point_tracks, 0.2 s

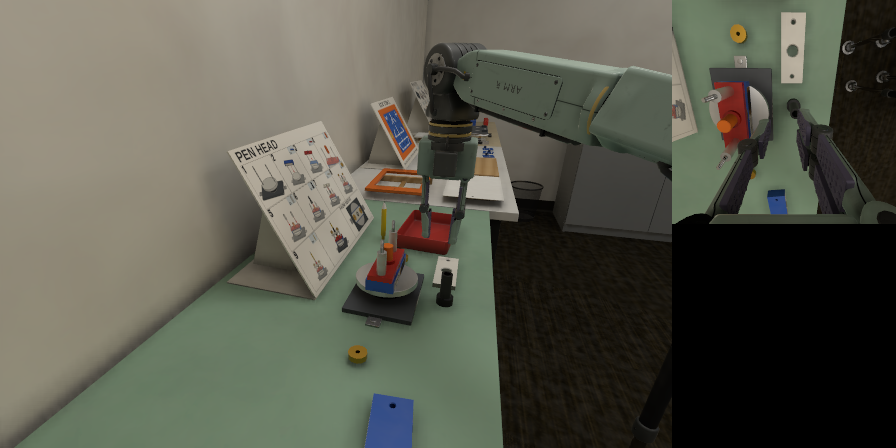R 175 6 621, 2 92 38, 94 12 -32, 31. Camera 1186, -2 -92 -38
0: (446.3, 155.6, 0.575)
1: (423.7, 224.9, 0.629)
2: (455.0, 228.5, 0.613)

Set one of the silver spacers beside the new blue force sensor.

0: (432.3, 122.5, 0.574)
1: (411.1, 194.8, 0.628)
2: (442.1, 197.6, 0.611)
